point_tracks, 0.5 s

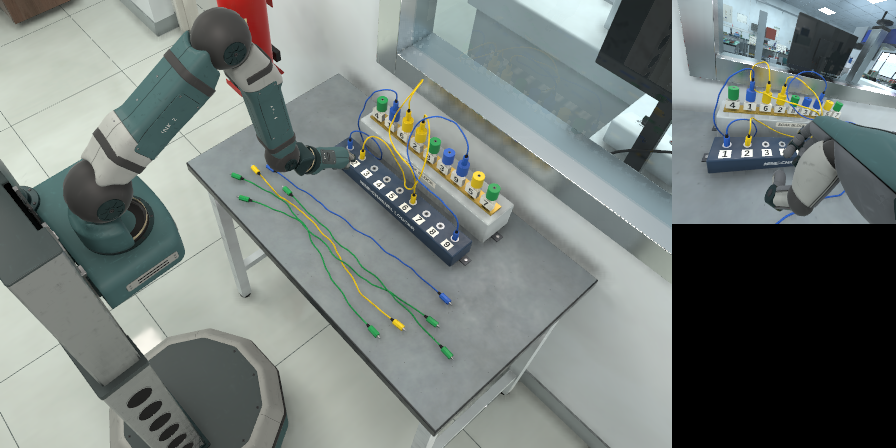R -7 -147 1518, -1 15 99, 99 -13 3, 12, tips 17 27 106, 17 66 108, 7 43 74. Base. Camera 2125, -1 -57 -82
0: (332.2, 151.4, 1.399)
1: (325.8, 165.1, 1.517)
2: (338.5, 163.5, 1.518)
3: (0.017, 0.027, 0.106)
4: (0.017, 0.066, 0.108)
5: (0.007, 0.043, 0.074)
base: (0.000, 0.000, 0.000)

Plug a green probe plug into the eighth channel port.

0: (301.3, 164.8, 1.486)
1: (293.7, 183.1, 1.598)
2: (305.4, 179.6, 1.604)
3: (0.018, 0.028, 0.106)
4: (0.018, 0.066, 0.108)
